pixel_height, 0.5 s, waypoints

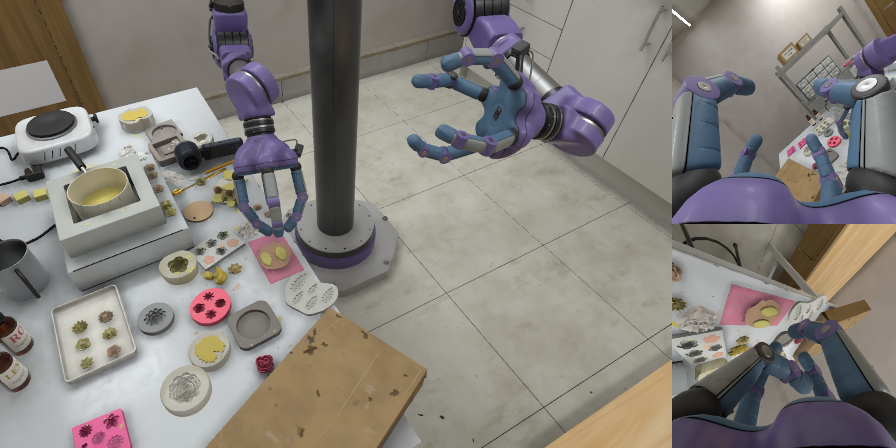R -120 681 638, 16 76 -63, 17 -64 -74, 0, tips 0 34 122, 22 0 179, 0 47 179, -18 0 179. L 148 388 612, -96 -24 -14, -14 -2 99, 113, tips 0 66 179, 66 0 178, 0 -67 178, -66 0 179. Camera 765, 0 73 69, 100 0 0

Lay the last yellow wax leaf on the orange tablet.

R270188156500500500501t500500500i500500500m500500500r500500500 L433104376500500500501t500500500i501500500m500499500r499500500
